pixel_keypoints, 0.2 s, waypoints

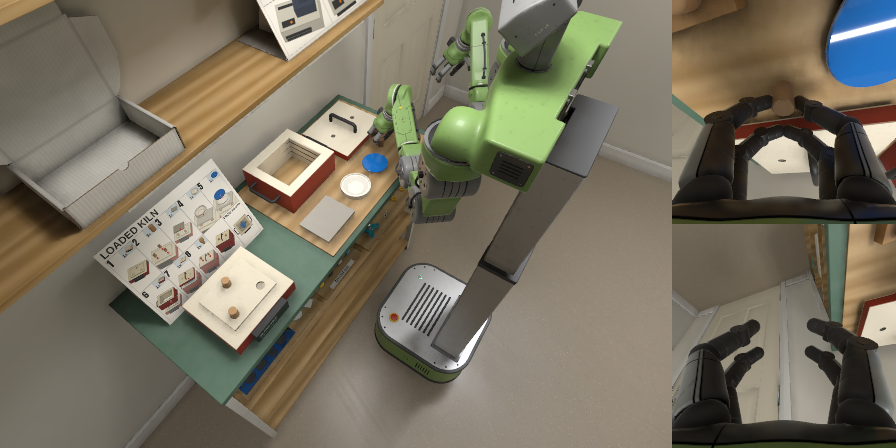R 411 -580 1488, -20 28 94, -81 50 -32, 51, tips 18 -34 147, 18 34 147, -18 34 147, -18 -34 147. L 165 -343 1527, -19 32 93, -77 54 -34, 19, tips 18 16 146, 18 -19 146, -18 -6 141, -18 6 141. Base. Camera 1116, -3 -57 -82

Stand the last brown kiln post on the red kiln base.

R621241500613267501598280499t500500500i500500500m500500500r500500500 L549338485537367487542362484t500488496i500518494m500504499r500496499 B500500500
